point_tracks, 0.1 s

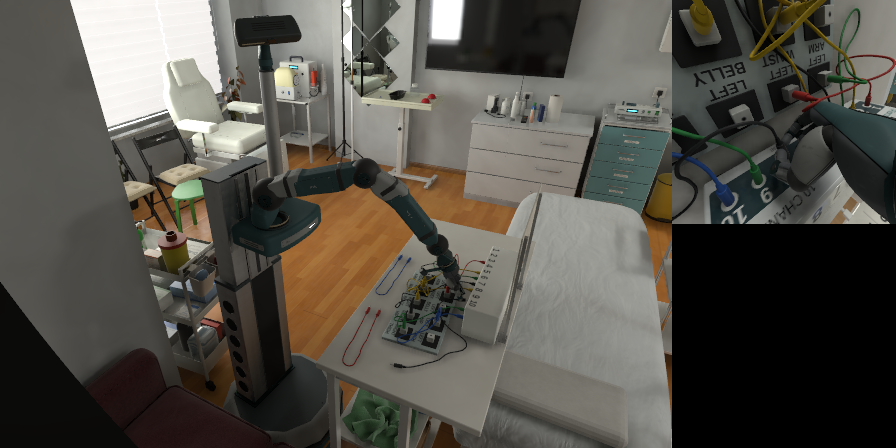R 451 276 1539, 38 89 -25, 34 12 93, 2, tips 18 34 107, 19 56 108, 6 45 62. Base. Camera 1915, -3 -87 -49
0: (446.7, 269.7, 1.570)
1: (461.5, 300.8, 1.529)
2: (461.9, 300.5, 1.550)
3: (0.018, 0.034, 0.107)
4: (0.019, 0.056, 0.108)
5: (0.006, 0.045, 0.062)
base: (0.000, 0.000, 0.000)

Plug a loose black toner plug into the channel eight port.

0: (446.6, 271.0, 1.572)
1: (461.5, 302.0, 1.531)
2: (461.9, 301.8, 1.550)
3: (0.018, 0.042, 0.103)
4: (0.020, 0.048, 0.104)
5: (0.006, 0.045, 0.063)
